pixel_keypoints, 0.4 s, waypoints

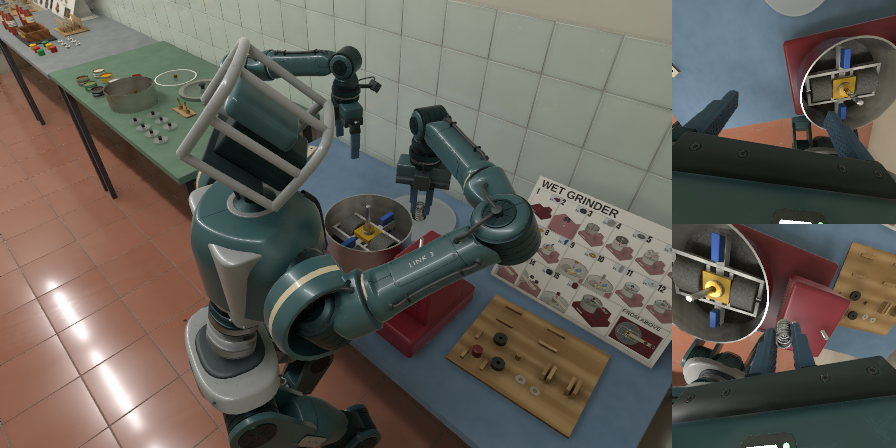R 188 -36 1004, 3 76 65, 96 16 -23, 19. L 29 -212 1173, 3 76 65, 31 61 -73, 110. Base. Camera 952, -4 -76 -65

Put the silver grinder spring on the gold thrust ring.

R532374574526439566535441571 L509312500518395500502360500 B500500500
